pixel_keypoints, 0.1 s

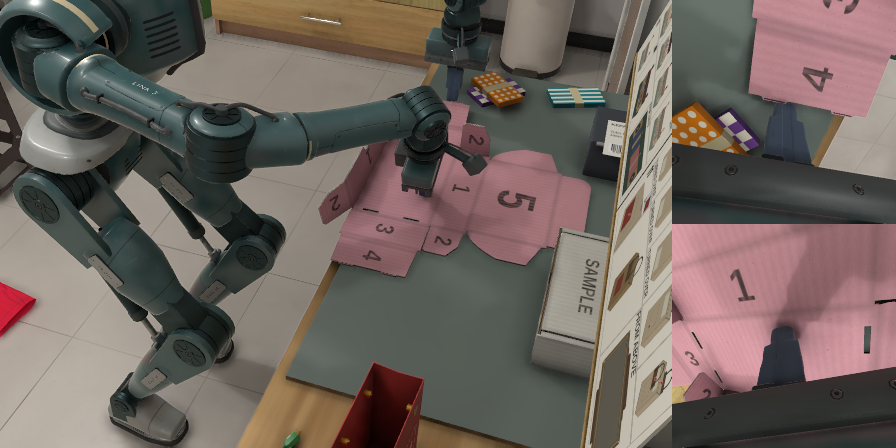R 149 -58 1305, 11 48 87, -30 85 -43, 0. L 220 -245 1490, 0 73 69, -95 -22 24, 0. Base. Camera 851, 0 -75 -67

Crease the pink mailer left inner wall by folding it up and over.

R587398509589450508586465508 L621220484609306483619309483 B500500500
